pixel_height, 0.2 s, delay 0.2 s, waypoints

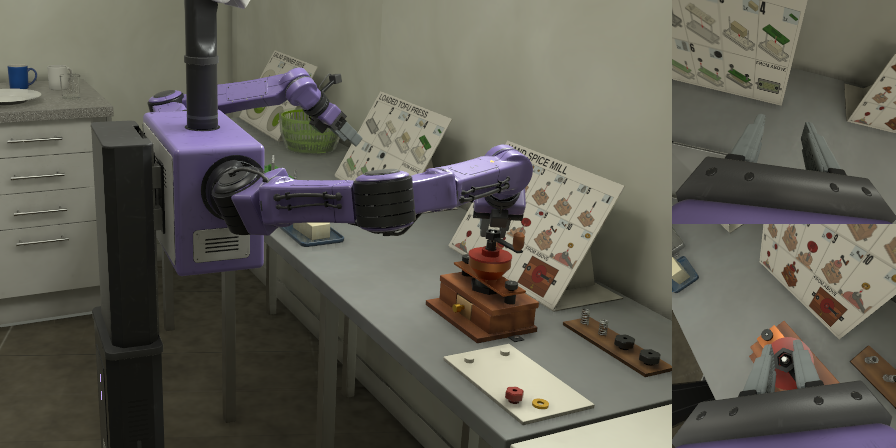R 337 590 1735, 6 77 64, 100 0 -9, 27. L 55 546 2308, 65 67 36, 48 0 -87, 52. Base. Camera 784, 1 32 95, 100 -3 0

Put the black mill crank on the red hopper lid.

R492230189500500500473 L349136238 B500500500
